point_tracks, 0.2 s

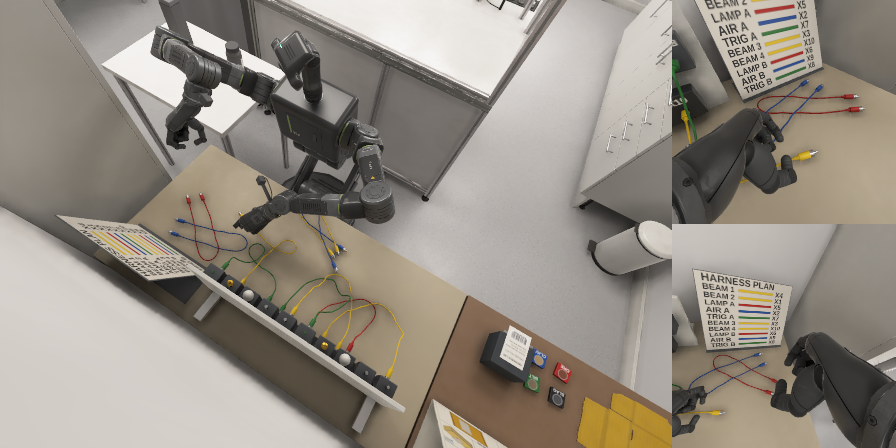R -434 -230 944, 2 65 76, -91 33 -25, 13, tips 17 27 106, 17 66 108, 6 44 74, -10 40 66, -21 39 59. L -331 -20 1157, -43 1 90, 73 -59 35, 12, tips 17 -28 106, 17 -66 108, 7 -44 74, -10 -40 66, -21 -39 60. Base. Camera 1105, 9 -44 -89
0: (173.8, 109.3, 0.853)
1: (195.8, 144.9, 0.948)
2: (184.6, 147.8, 0.940)
3: (0.017, 0.027, 0.106)
4: (0.017, 0.066, 0.108)
5: (0.006, 0.044, 0.074)
6: (-0.010, 0.040, 0.066)
7: (-0.021, 0.039, 0.059)
10: (251.2, 216.8, 1.048)
11: (248.5, 215.1, 1.162)
12: (241.3, 220.2, 1.151)
13: (0.017, -0.028, 0.106)
14: (0.017, -0.066, 0.108)
15: (0.007, -0.044, 0.074)
16: (-0.010, -0.040, 0.066)
17: (-0.021, -0.039, 0.060)
base: (0.000, 0.000, 0.000)

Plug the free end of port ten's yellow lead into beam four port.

0: (173.9, 109.3, 0.853)
1: (195.8, 144.9, 0.948)
2: (184.7, 147.8, 0.940)
10: (250.5, 217.0, 1.055)
11: (248.1, 215.0, 1.169)
12: (240.7, 220.0, 1.158)
13: (0.017, -0.027, 0.106)
14: (0.017, -0.066, 0.107)
15: (0.006, -0.043, 0.074)
16: (-0.010, -0.040, 0.067)
